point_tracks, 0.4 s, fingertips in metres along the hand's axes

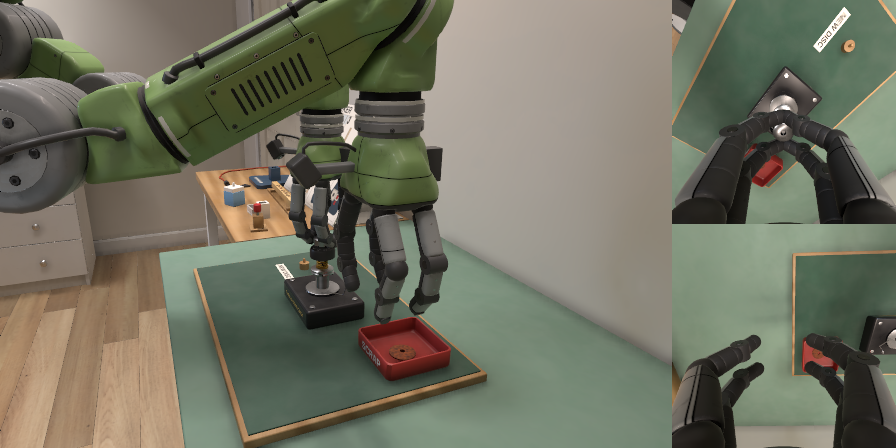R 46 63 460, 0 95 31, -38 -29 88, 50, tips 18 -33 146, 18 33 146, -18 33 147, -18 -33 146. L -20 18 700, 0 95 32, 51 -27 82, 0, tips 18 4 146, 18 -5 146, -18 -5 146, -18 4 146. Base. Camera 369, 0 -95 -32
0: (386.6, 165.3, 0.422)
1: (400.5, 303.8, 0.429)
2: (366.8, 274.0, 0.490)
3 thumb: (0.018, -0.033, 0.146)
4 index: (0.018, 0.033, 0.146)
5 middle: (-0.018, 0.033, 0.147)
6 ring: (-0.018, -0.033, 0.146)
10: (321.0, 154.5, 0.662)
11: (325.0, 233.5, 0.708)
12: (317.8, 237.5, 0.692)
13 thumb: (0.018, 0.004, 0.146)
14 index: (0.018, -0.005, 0.146)
15 middle: (-0.018, -0.005, 0.146)
16 ring: (-0.018, 0.004, 0.146)
base: (0.000, 0.000, 0.000)

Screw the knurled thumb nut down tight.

0: (386.7, 165.3, 0.422)
1: (400.5, 303.7, 0.429)
2: (367.0, 274.1, 0.490)
3 thumb: (0.018, -0.032, 0.146)
4 index: (0.018, 0.032, 0.146)
6 ring: (-0.018, -0.032, 0.146)
10: (321.1, 154.3, 0.662)
11: (328.3, 234.8, 0.702)
12: (314.6, 235.6, 0.699)
13 thumb: (0.019, -0.023, 0.128)
14 index: (0.018, 0.033, 0.118)
15 middle: (-0.018, 0.032, 0.118)
16 ring: (-0.018, -0.034, 0.118)
